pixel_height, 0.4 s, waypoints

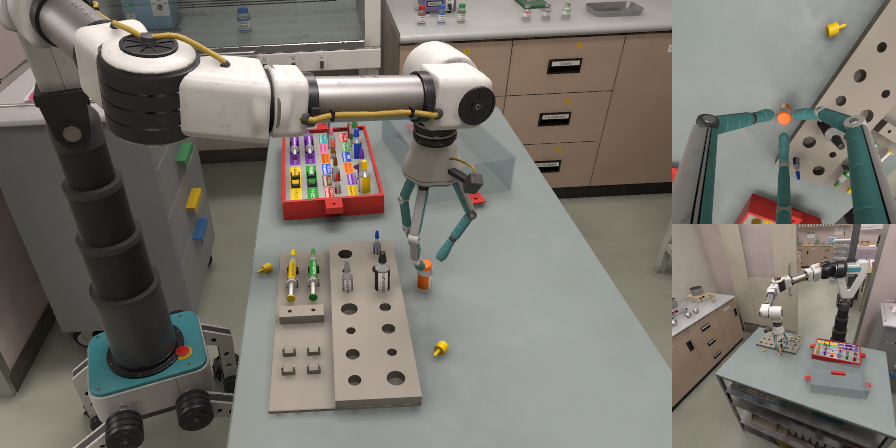R 121 563 722, -1 100 0, -100 -1 -4, 32, tips 0 -22 199, 19 11 200, -20 11 199. Base. Camera 629, -2 57 82, 100 4 0

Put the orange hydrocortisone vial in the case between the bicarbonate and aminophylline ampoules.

R425262050500500500499t500501500i499499500m501500500 B500500500
